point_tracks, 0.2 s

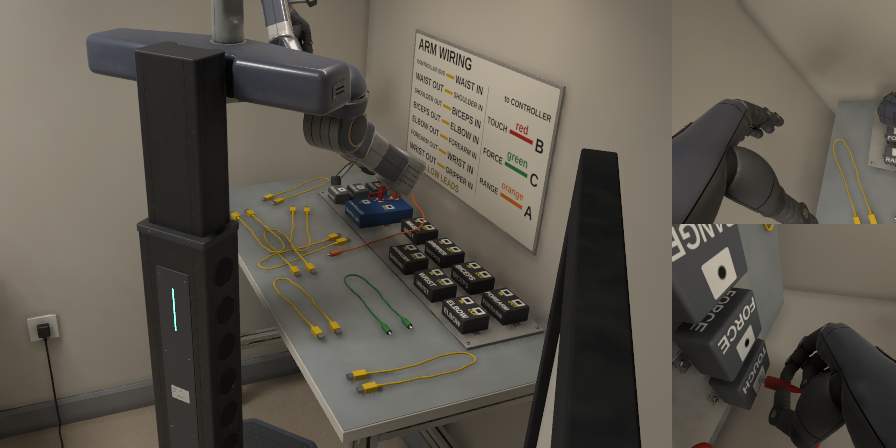R 137 -140 2096, 69 48 55, -38 -41 83, 1, tips 17 34 107, 19 56 109, 7 45 63, -10 43 55, -22 42 51. L -103 -451 1915, -4 90 43, -46 37 -81, 96, tips 15 12 123, 21 -106 124, 4 -106 125, -13 -107 122, -28 -104 102. Base. Camera 1637, 3 -90 -43
0: (353.8, 154.5, 2.030)
1: (382.7, 177.2, 2.087)
2: (379.6, 174.6, 2.105)
3: (0.017, 0.034, 0.107)
4: (0.019, 0.056, 0.109)
5: (0.007, 0.045, 0.063)
6: (-0.010, 0.043, 0.055)
7: (-0.022, 0.042, 0.051)
10: (297.5, 11.0, 1.863)
11: (285.8, 60.5, 1.868)
12: (307.4, 52.9, 1.962)
13: (0.015, 0.012, 0.123)
14: (0.021, -0.106, 0.124)
15: (0.004, -0.106, 0.125)
16: (-0.013, -0.107, 0.122)
17: (-0.028, -0.104, 0.102)
base: (0.000, 0.000, 0.000)

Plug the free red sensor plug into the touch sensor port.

0: (352.9, 155.5, 2.030)
1: (381.6, 178.2, 2.087)
2: (378.7, 175.8, 2.104)
3: (0.021, 0.053, 0.096)
4: (0.023, 0.037, 0.095)
6: (-0.011, 0.043, 0.056)
10: (297.5, 10.9, 1.863)
11: (285.8, 60.5, 1.868)
12: (307.4, 52.9, 1.962)
